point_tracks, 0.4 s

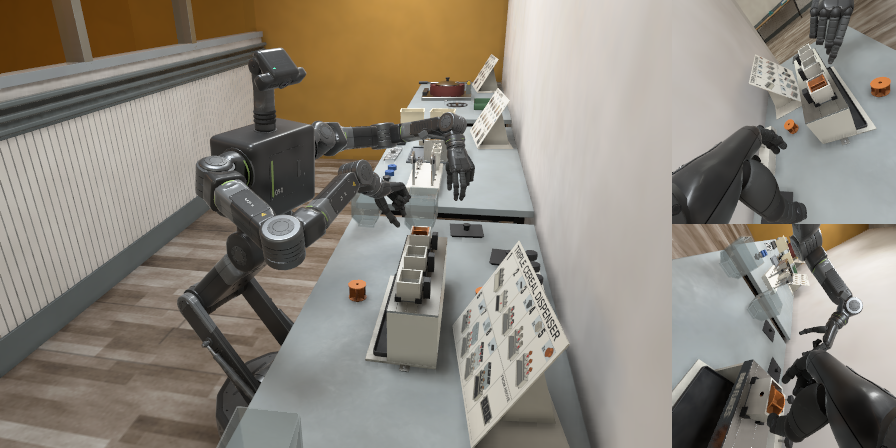R 182 -19 1467, 53 80 27, 39 -51 76, 30, tips 15 16 124, 15 77 126, 6 43 74, -10 41 66, -21 39 59. L 380 -105 1654, 3 92 38, -9 -38 92, 79, tips 15 0 124, 23 -94 126, 6 -94 126, -9 -40 67, -22 -39 60. Base. Camera 831, -4 -92 -40
0: (377.5, 181.5, 1.434)
1: (396.2, 220.6, 1.448)
2: (401.2, 211.9, 1.486)
3: (0.015, 0.016, 0.124)
4: (0.015, 0.077, 0.126)
5: (0.006, 0.043, 0.074)
6: (-0.010, 0.041, 0.066)
7: (-0.021, 0.039, 0.059)
10: (455.4, 154.2, 1.607)
11: (448.6, 185.6, 1.699)
12: (457.9, 195.6, 1.608)
13: (0.015, 0.000, 0.124)
14: (0.023, -0.094, 0.126)
15: (0.006, -0.094, 0.126)
16: (-0.009, -0.040, 0.067)
17: (-0.022, -0.039, 0.060)
base: (0.000, 0.000, 0.000)

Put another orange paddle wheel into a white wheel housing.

0: (368.9, 192.0, 1.426)
1: (377.6, 233.0, 1.461)
2: (385.9, 223.5, 1.493)
5: (0.006, 0.043, 0.075)
10: (455.5, 154.2, 1.608)
11: (448.6, 185.6, 1.700)
12: (457.9, 195.6, 1.608)
13: (0.015, 0.001, 0.124)
17: (-0.021, -0.039, 0.059)
